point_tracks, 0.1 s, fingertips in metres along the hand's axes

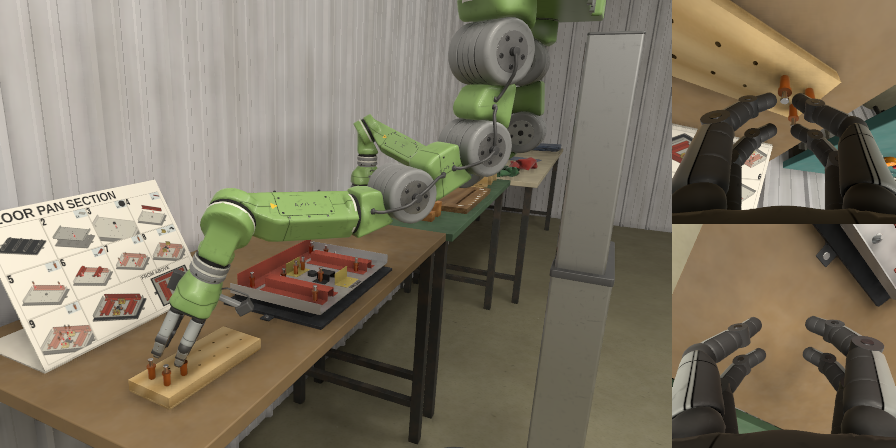R 91 -31 1551, -1 96 27, -96 6 -26, 43, tips 19 -30 147, 18 30 147, -18 29 146, -18 -29 146. L -272 209 847, -44 87 24, -1 27 -96, 15, tips 18 15 147, 18 -15 146, -18 -15 146, -18 16 146. Base. Camera 1352, 2 -96 -27
0: (365.8, 174.1, 1.519)
1: (374.4, 212.4, 1.559)
2: (354.8, 213.5, 1.543)
3 thumb: (0.019, -0.030, 0.147)
4 index: (0.018, 0.030, 0.147)
5 middle: (-0.018, 0.029, 0.146)
6 ring: (-0.018, -0.029, 0.146)
10: (198.8, 288.6, 0.818)
11: (168.7, 354.0, 0.831)
12: (175.2, 343.5, 0.864)
13 thumb: (0.018, 0.015, 0.147)
14 index: (0.018, -0.015, 0.146)
15 middle: (-0.018, -0.015, 0.146)
16 ring: (-0.018, 0.016, 0.146)
base: (0.000, 0.000, 0.000)

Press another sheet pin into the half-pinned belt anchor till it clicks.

0: (365.9, 174.0, 1.519)
1: (374.4, 212.4, 1.559)
2: (354.9, 213.5, 1.543)
3 thumb: (0.019, -0.029, 0.147)
6 ring: (-0.018, -0.028, 0.146)
10: (199.3, 290.9, 0.820)
11: (169.6, 355.5, 0.834)
12: (175.3, 346.3, 0.863)
13 thumb: (0.018, 0.014, 0.147)
14 index: (0.018, -0.014, 0.146)
15 middle: (-0.018, -0.014, 0.146)
16 ring: (-0.018, 0.014, 0.146)
